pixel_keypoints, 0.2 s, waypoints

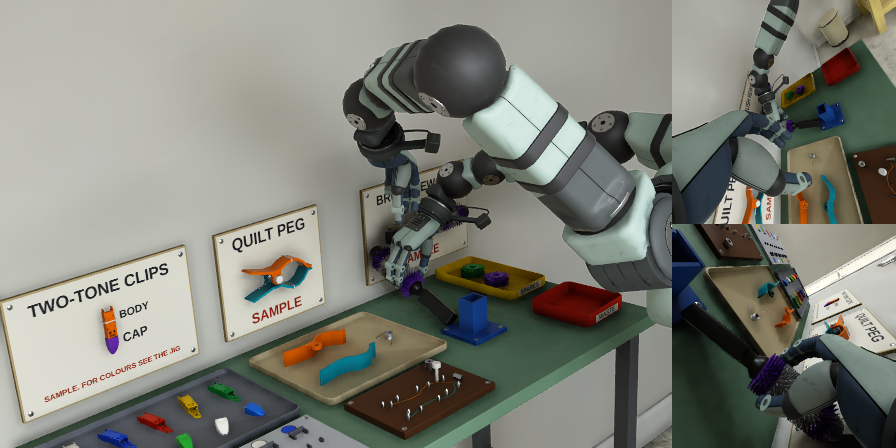R 133 98 1610, -13 94 32, -76 11 -64, 44, tips 13 12 105, 19 68 105, 6 69 105, -9 34 53. L 101 -19 1290, 8 95 30, -32 30 -90, 44, tips 12 -11 105, 20 -68 105, 5 -67 105, -8 -34 56. Base. Camera 641, -8 -95 -29

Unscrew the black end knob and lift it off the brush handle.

R583479495578568494561573498t501519496i499488498m499488497r500500499 L563359500561490499572470502t500500500i500500500m500500500r500500500 B500500500
